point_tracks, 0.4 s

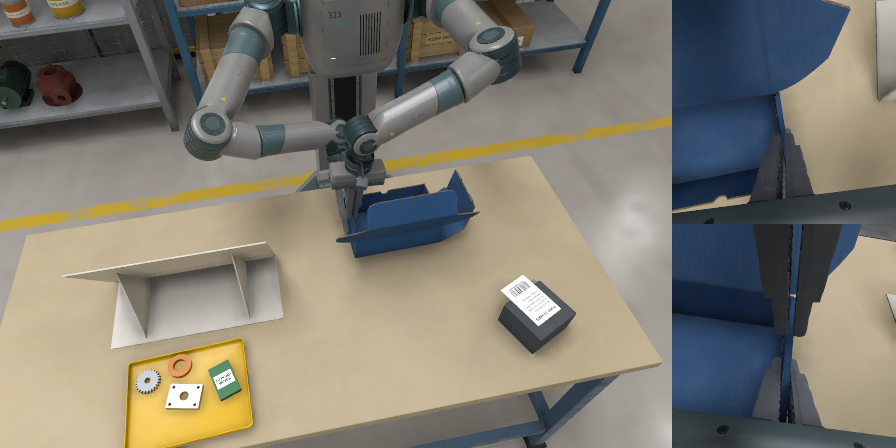R 37 7 1323, 16 97 16, -98 18 -10, 9. L 41 -30 1247, -6 64 77, -98 11 -17, 5. Base. Camera 1068, -4 -63 -78
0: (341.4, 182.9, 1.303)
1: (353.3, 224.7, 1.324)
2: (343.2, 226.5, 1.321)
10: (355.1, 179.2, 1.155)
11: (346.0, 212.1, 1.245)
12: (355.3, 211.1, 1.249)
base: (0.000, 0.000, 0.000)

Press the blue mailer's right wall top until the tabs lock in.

0: (341.3, 183.7, 1.306)
1: (353.0, 225.4, 1.327)
2: (343.3, 227.2, 1.324)
10: (354.8, 180.4, 1.158)
11: (346.7, 213.0, 1.248)
12: (354.2, 212.2, 1.252)
